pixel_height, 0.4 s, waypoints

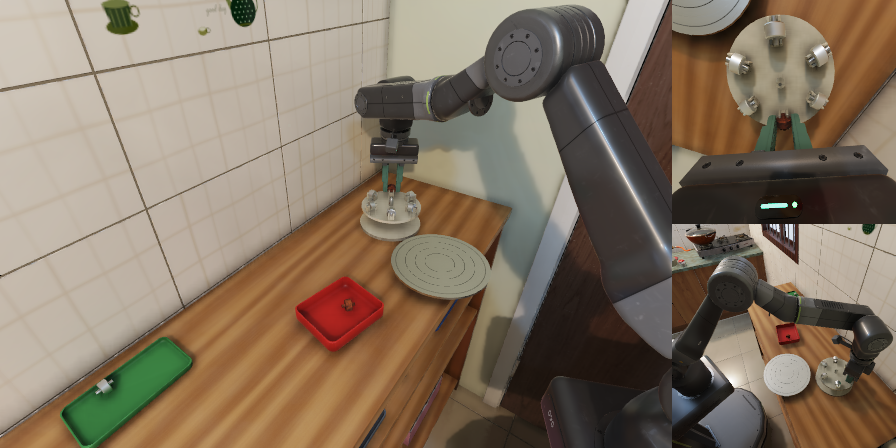R 128 442 809, 0 100 0, -99 0 13, 20. Base. Camera 520, -2 57 82, 100 3 0

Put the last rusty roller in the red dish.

R388181108499500500480 B500500500
